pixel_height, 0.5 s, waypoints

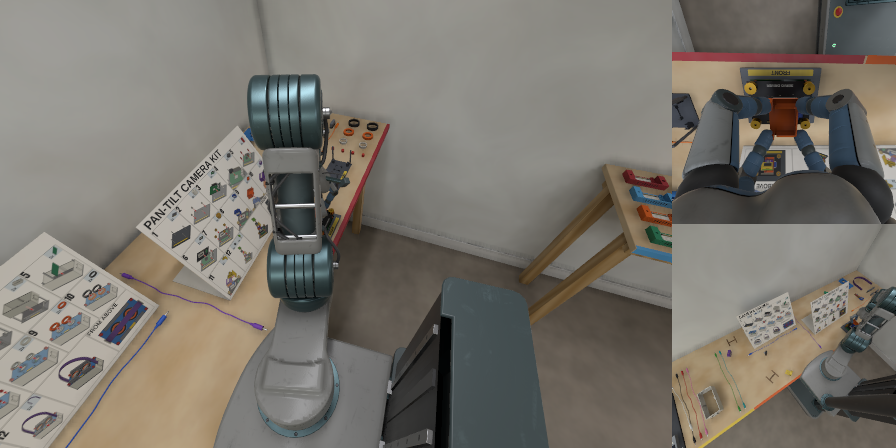R -65 645 595, 2 100 0, -90 2 -44, 49, tips 0 -34 156, 34 0 156, 0 34 156, -34 0 156. Base. Head -74 50. Camera 749, 0 77 64, 100 0 0

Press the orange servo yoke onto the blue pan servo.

R314211091500500500485t500532483i453499469m501453469r546500470 B500500499
